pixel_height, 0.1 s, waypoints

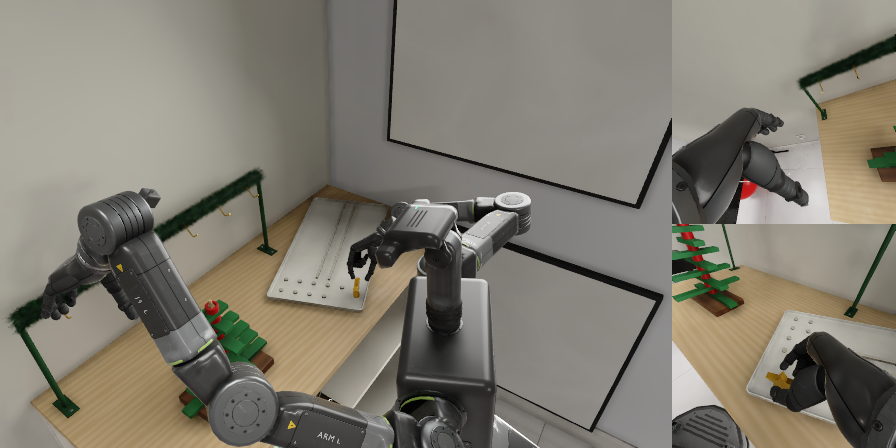R 57 945 1062, -12 82 -56, -97 0 22, 15, tips 15 26 125, 15 68 126, 6 43 74, -10 40 66, -21 39 60. L -395 552 549, 0 100 0, 98 0 -21, 96, tips 15 12 123, 21 -106 124, 4 -106 125, -13 -107 122, -28 -104 102. Base. Camera 1031, -1 58 82, 100 2 0

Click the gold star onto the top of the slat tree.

R358277077501500499499t500501500i500500500m500500498r501500499l500501500 L098307479500500500500 B501500500
